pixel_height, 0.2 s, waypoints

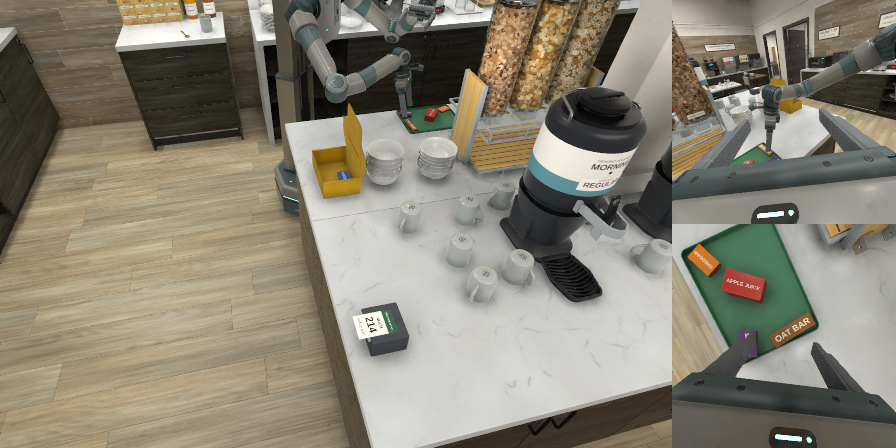R 352 1024 1849, 22 97 -8, -35 0 -94, 104. L 380 734 2158, -43 17 -88, -90 -3 44, 128. Base. Camera 1110, 0 70 71, 100 0 0

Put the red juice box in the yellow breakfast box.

R419106077498506496500 L411024377500500500500 B500500500
